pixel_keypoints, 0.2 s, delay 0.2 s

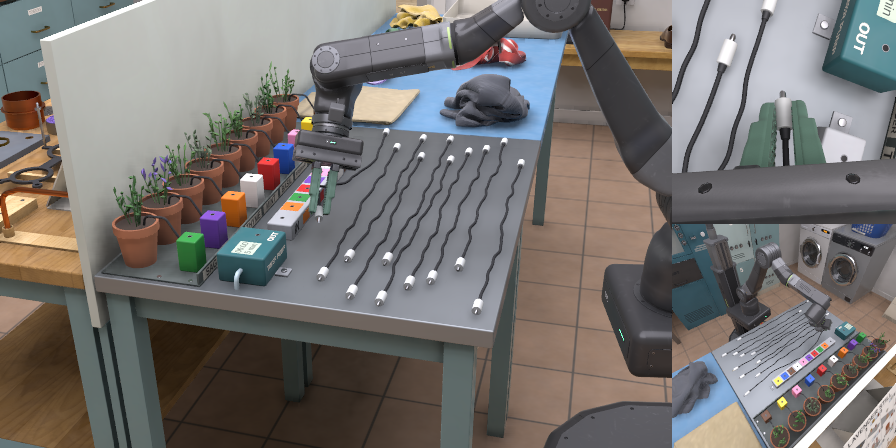R -27 -29 1386, -14 99 -10, -97 -15 -17, 12. Base. Camera 640, -3 -90 -43

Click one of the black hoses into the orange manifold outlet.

R499352493492458510482455508
